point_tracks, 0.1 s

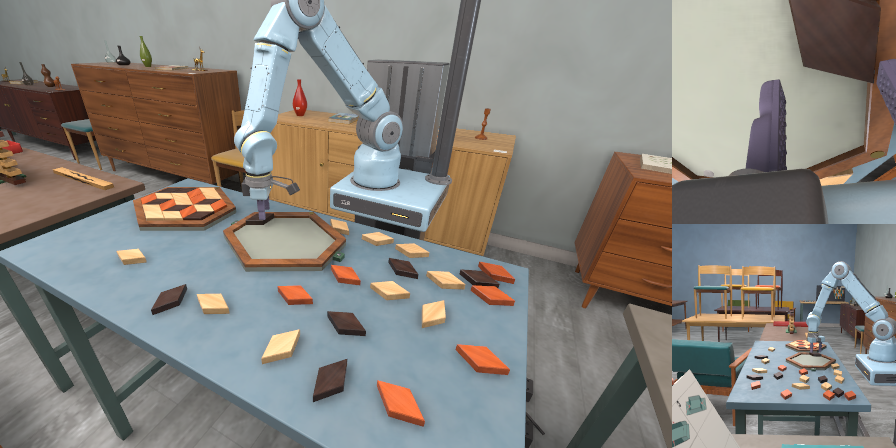R -199 -26 893, -2 88 48, 0 -48 88, 52. Base. Camera 469, 2 -87 -49
0: (257.5, 171.0, 0.835)
1: (258.8, 219.4, 0.861)
2: (264.0, 207.4, 0.924)
base: (0.000, 0.000, 0.000)

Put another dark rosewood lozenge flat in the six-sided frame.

0: (272.4, 173.0, 0.813)
1: (272.8, 222.5, 0.840)
2: (277.9, 210.0, 0.902)
